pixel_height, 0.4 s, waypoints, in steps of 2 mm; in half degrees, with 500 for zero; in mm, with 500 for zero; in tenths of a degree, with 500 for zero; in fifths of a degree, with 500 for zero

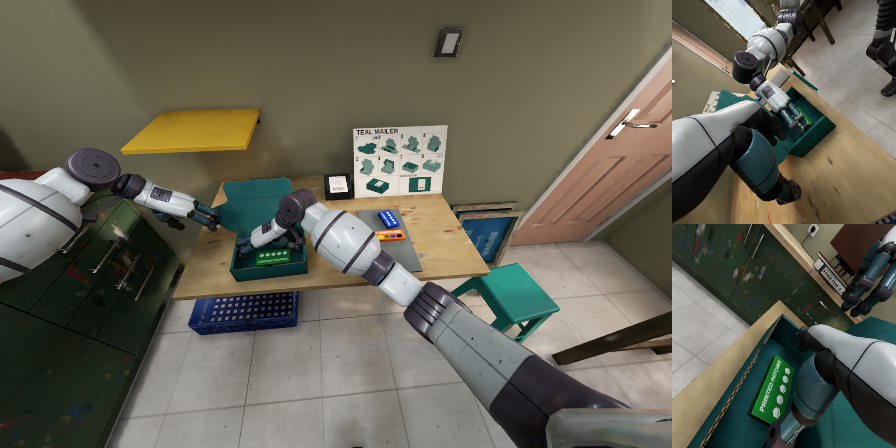R -225 645 463, -3 99 14, -99 -2 -14, 119, tips 21 -37 137, 30 153 137, 5 153 138. L -428 504 465, -2 97 25, -100 -1 -4, 80, tips 21 -8 153, 30 -108 155, 6 -108 155. Base. Head -4 47. Camera 1489, 0 73 68, 100 0 0

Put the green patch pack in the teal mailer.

R278242448500500500500t500499500i500500500m500500500 L195225492t500500500i500500500m500500500 B500500500
